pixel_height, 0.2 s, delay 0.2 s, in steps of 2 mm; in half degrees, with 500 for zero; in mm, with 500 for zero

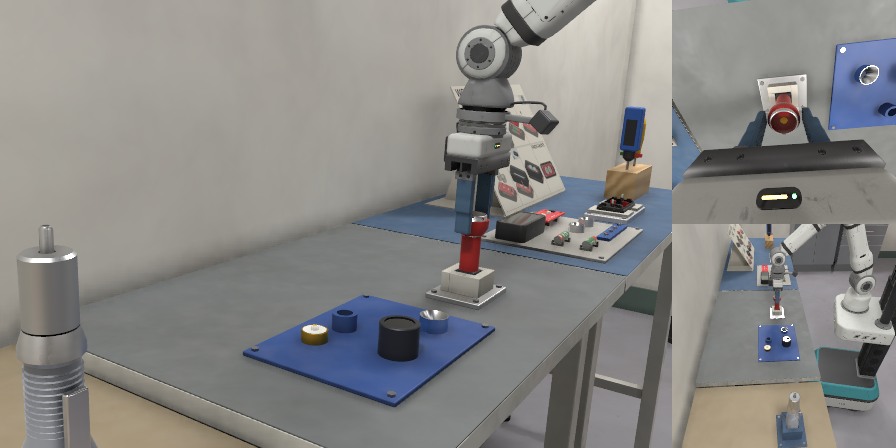R 197 214 955, -1 100 0, -57 -1 -82, 51. Camera 1121, 1 23 97, 100 -4 0

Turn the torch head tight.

R471220454502388500500
